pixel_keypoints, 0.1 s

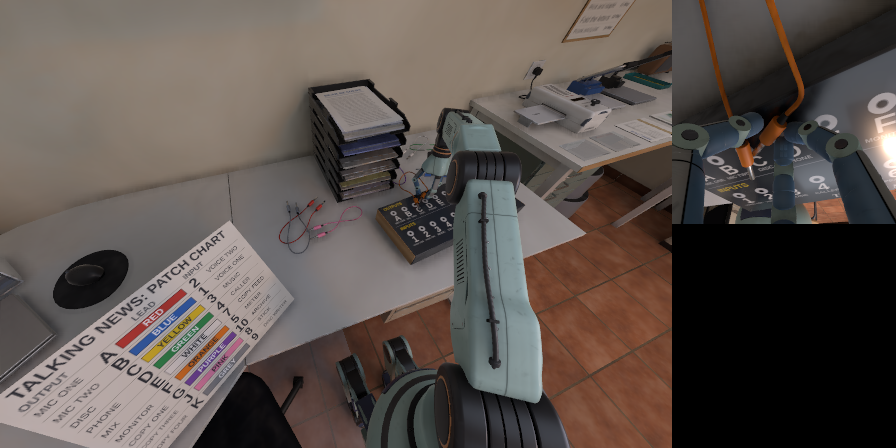R 337 -110 830, -6 79 61, 83 38 -41, 15, tips 0 -29 146, 8 4 147, -8 4 147. Base. Camera 1394, 0 -62 -79

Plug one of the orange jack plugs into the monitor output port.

R600410505586454501592458507t500504501i496498500m504498500 B500500500
